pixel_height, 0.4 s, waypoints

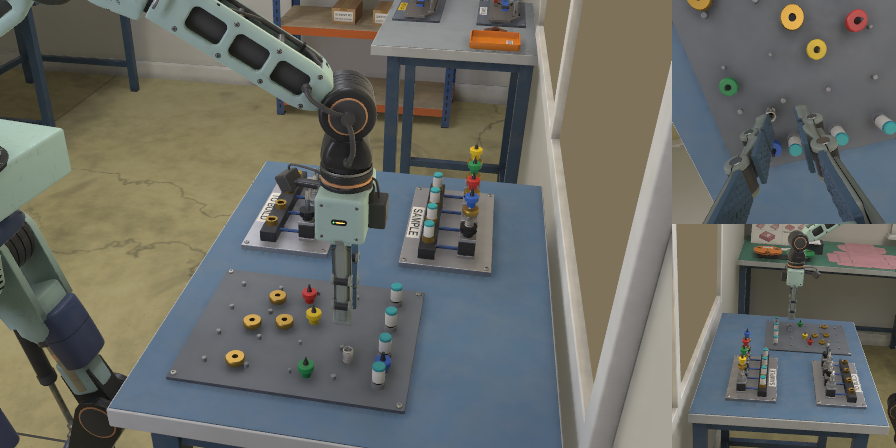R 15 596 799, 0 100 1, 19 -1 98, 26. Base. Camera 673, 0 51 86, 100 0 0

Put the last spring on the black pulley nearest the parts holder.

R347323057499500500500 B500500500
